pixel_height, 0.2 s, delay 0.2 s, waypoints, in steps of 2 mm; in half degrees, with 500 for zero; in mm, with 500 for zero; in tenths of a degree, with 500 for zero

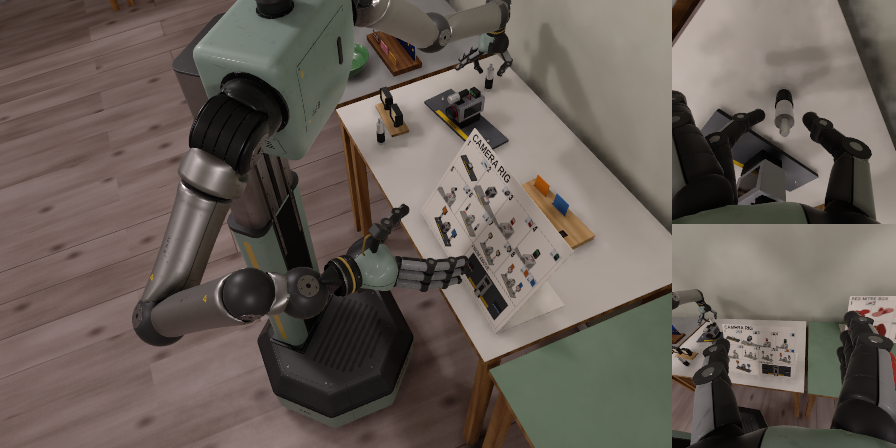R 65 772 546, 83 23 50, 52 0 -86, 126, tips 0 -75 145, 23 74 147, 0 74 147, -23 74 147. L 371 1221 1524, 1 100 1, 93 0 -36, 44, tips 0 31 144, 23 -102 129, 0 -30 146, -23 -102 129. Base. Camera 2082, -9 79 61, 99 11 0

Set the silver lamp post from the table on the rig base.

R426239655500500500500 L489070430500501501501t500501500i500500500m500500500r500500500 B500500500
